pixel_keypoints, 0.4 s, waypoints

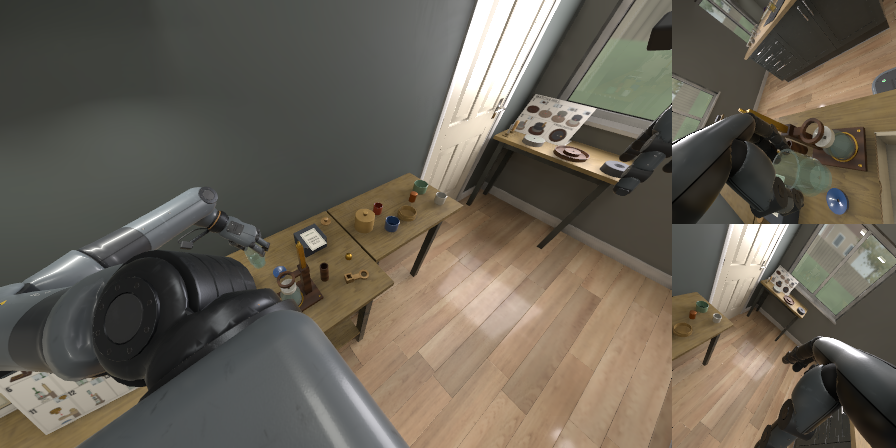R 426 -77 320, 0 70 72, 77 -46 45, 96, tips 17 -13 122, 29 106 123, 6 107 125, -18 107 121. L -269 84 733, 5 49 87, -98 -15 14, 46, tips 16 -13 124, 26 -77 125, 6 -74 125, -13 -42 57. Base. Head 50 46. Camera 1643, 0 -70 -72

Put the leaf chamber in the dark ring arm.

R883271502 L421521433430541446444551435t502481497i499510499m500509498r500501500 B500500500 E499500
